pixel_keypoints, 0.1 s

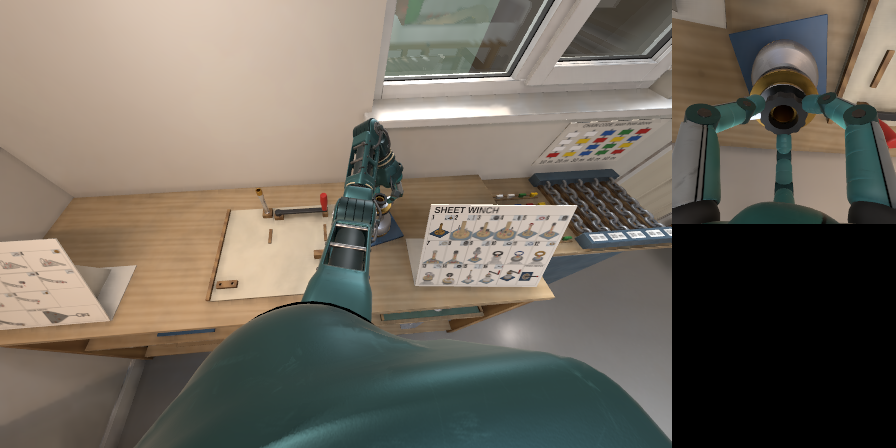R 154 -92 780, 1 56 83, -94 -29 20, 46, tips 0 -31 152, 26 15 152, -27 16 152. Base. Camera 768, 0 -56 -83

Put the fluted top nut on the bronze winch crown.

R549422504551463505536458503t500499500i501500501m499500501 B500500500
